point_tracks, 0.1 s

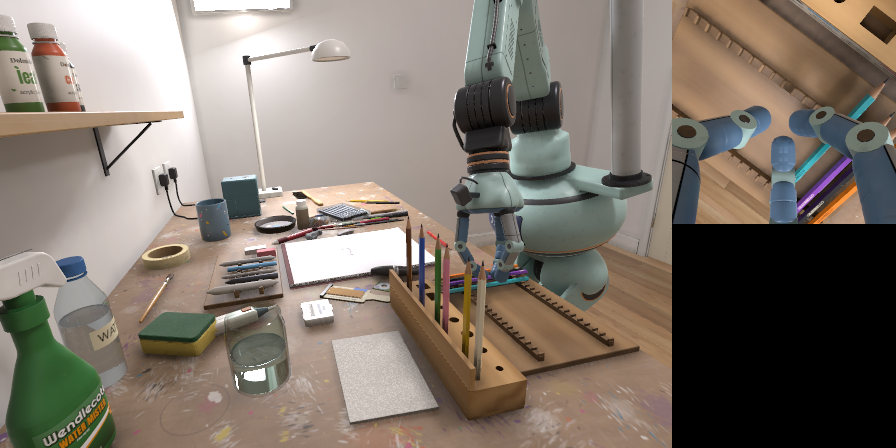R 238 72 572, 4 100 0, -25 1 97, 15, tips 0 -19 146, 11 6 146, -12 6 146. Base. Camera 328, -7 -95 -30
0: (487.8, 191.6, 0.572)
1: (498.6, 271.5, 0.556)
2: (483.8, 268.9, 0.589)
3: (0.000, -0.019, 0.146)
4: (0.011, 0.006, 0.146)
5: (-0.012, 0.006, 0.146)
base: (0.000, 0.000, 0.000)

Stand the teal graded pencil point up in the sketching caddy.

0: (486.3, 191.7, 0.573)
1: (491.0, 268.9, 0.587)
2: (478.0, 261.5, 0.620)
3: (0.000, -0.020, 0.146)
